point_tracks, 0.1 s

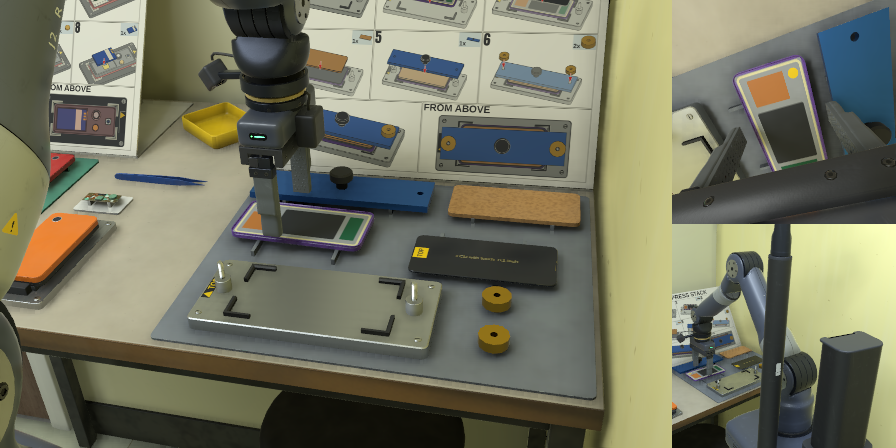R -54 -24 842, 6 85 52, 29 -52 81, 86. Base. Camera 458, -6 -85 -53
0: (275.9, 100.6, 0.779)
1: (269.3, 226.4, 0.799)
2: (302.1, 179.0, 0.884)
base: (0.000, 0.000, 0.000)

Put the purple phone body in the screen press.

0: (278.4, 112.4, 0.785)
1: (271.9, 236.8, 0.805)
2: (304.1, 188.8, 0.891)
